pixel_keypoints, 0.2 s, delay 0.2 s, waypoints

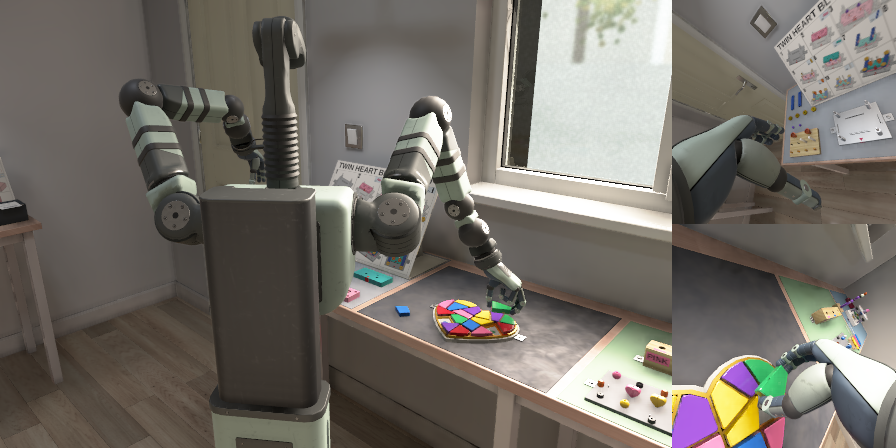R 405 201 1301, -8 93 35, 91 21 -35, 42, tips 13 10 104, 20 64 105, 5 64 105, -8 35 49. L -226 -118 1531, 2 95 31, -16 30 -94, 81, tips 13 10 103, 18 -89 104, 3 -89 105, -11 -90 102. Base. Camera 661, -2 -95 -31

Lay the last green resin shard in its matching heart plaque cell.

R668565476652622490666638477t501508500i500496500m500496499r500500501 L418375500 B500500500
